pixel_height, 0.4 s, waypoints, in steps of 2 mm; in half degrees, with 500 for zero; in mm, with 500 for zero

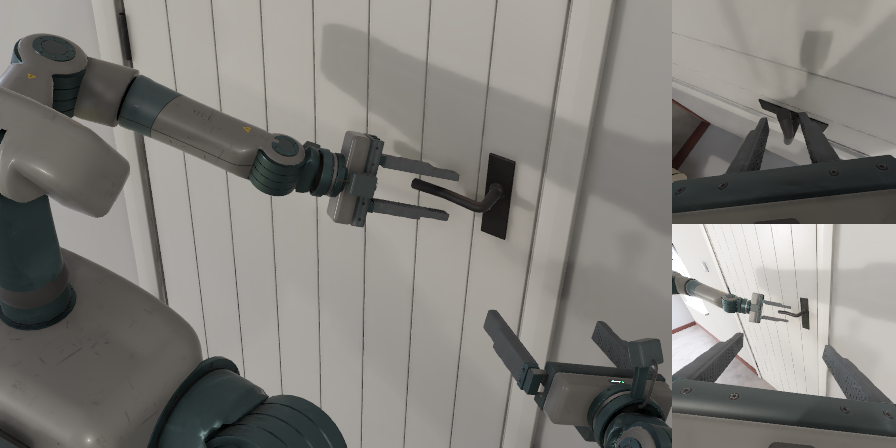R 239 893 850, -23 28 93, 95 29 15, 128. L 157 1014 1240, 94 32 12, 23 -86 45, 50. Camera 2026, 0 65 76, 100 0 0

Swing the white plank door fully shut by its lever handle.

R546328567500500500500 L409193511500501500540
